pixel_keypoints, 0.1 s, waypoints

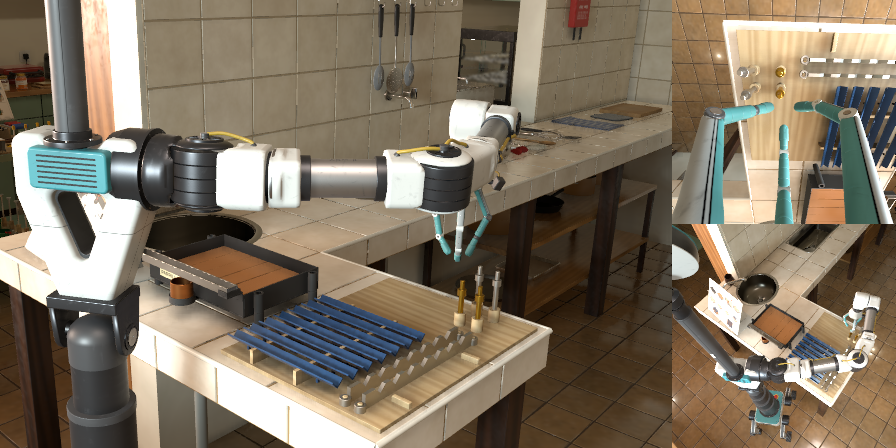R 264 61 1661, -3 95 31, -94 8 -32, 36, tips 0 -25 199, 21 12 200, -21 12 199. Base. Camera 743, 2 -95 -31

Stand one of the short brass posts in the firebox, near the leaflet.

R630478504636556503616559505t500500500i500500500m500500500 B501500500
